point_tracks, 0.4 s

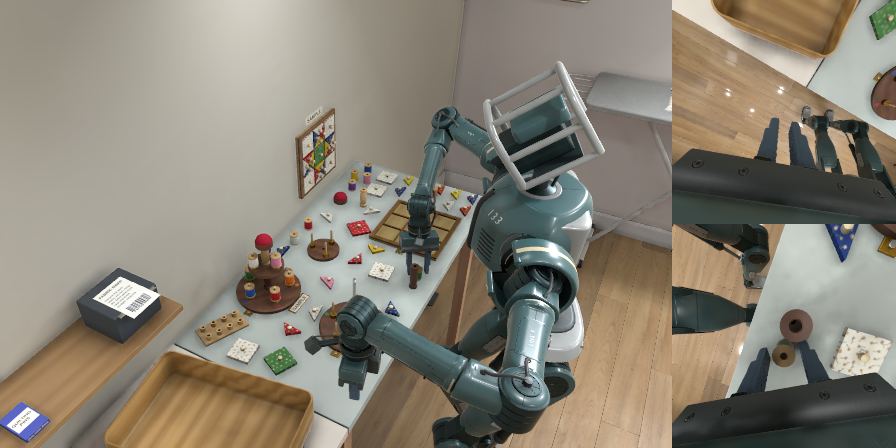R 247 138 1791, 3 90 43, -100 7 -7, 41. L 40 331 1195, 1 79 61, 23 -60 77, 15. Base. Camera 1241, -1 -79 -61
0: (418.2, 233.1, 1.739)
1: (426.8, 268.0, 1.793)
2: (406.9, 269.4, 1.789)
10: (355.9, 348.5, 1.121)
11: (356.7, 380.9, 1.208)
12: (353.1, 395.2, 1.181)
base: (0.000, 0.000, 0.000)

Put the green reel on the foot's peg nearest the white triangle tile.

0: (418.1, 233.2, 1.739)
1: (420.2, 268.5, 1.792)
2: (413.4, 269.0, 1.791)
